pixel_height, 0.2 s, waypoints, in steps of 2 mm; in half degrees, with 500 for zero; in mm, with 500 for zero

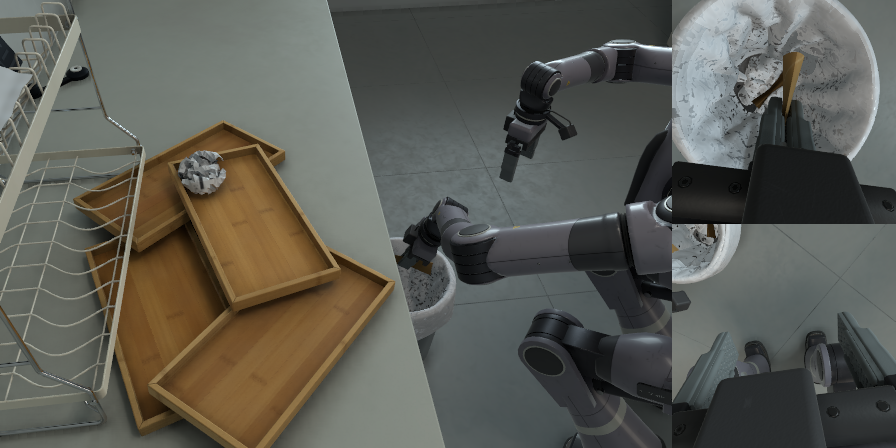R 407 826 1027, 0 100 0, 61 0 79, 94. L 171 1049 935, -35 92 20, 27 -10 96, 6. Camera 1391, 0 70 71, 100 0 0

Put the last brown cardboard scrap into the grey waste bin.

R517162283 L403261167501500500540
